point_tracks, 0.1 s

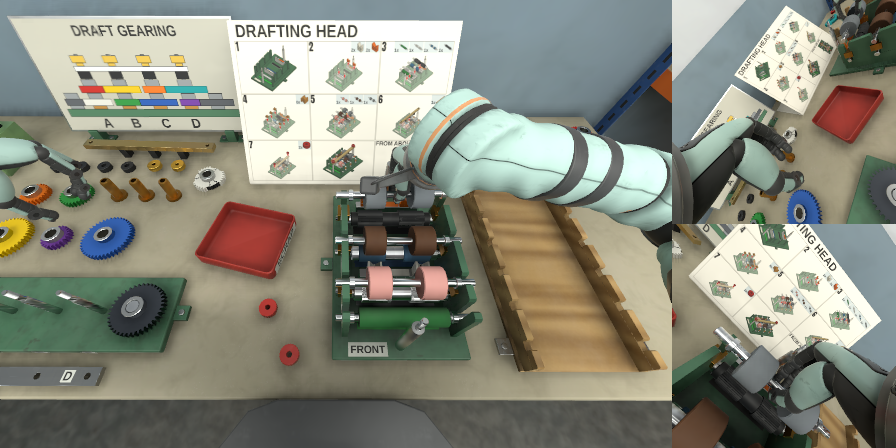R 99 -51 438, 0 56 83, 1 -83 56, 7, tips 13 29 104, 18 48 105, 4 49 105. L -345 -28 342, 0 56 83, -43 75 -51, 27, tips 13 -20 104, 18 -59 105, 3 -59 106. Base. Head 0 42. Camera 459, 0 -56 -83
0: (413.7, 129.1, 0.338)
1: (396.8, 198.1, 0.430)
2: (394.8, 185.4, 0.445)
3: (0.013, 0.029, 0.104)
4: (0.018, 0.048, 0.105)
5: (0.004, 0.049, 0.105)
10: (-49.4, 117.4, 0.242)
11: (44.8, 214.7, 0.330)
12: (79.4, 188.5, 0.354)
13: (0.013, -0.020, 0.104)
14: (0.018, -0.059, 0.105)
15: (0.003, -0.059, 0.106)
base: (0.000, 0.000, 0.000)
head: (0.002, 0.734)

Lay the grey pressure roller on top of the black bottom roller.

0: (414.4, 127.8, 0.337)
1: (396.9, 195.7, 0.431)
2: (395.4, 186.3, 0.442)
3: (0.016, 0.043, 0.099)
4: (0.017, 0.037, 0.101)
5: (0.004, 0.044, 0.103)
10: (-49.5, 117.6, 0.243)
11: (44.7, 214.8, 0.330)
12: (79.2, 188.7, 0.354)
14: (0.018, -0.060, 0.105)
head: (0.000, 0.732)
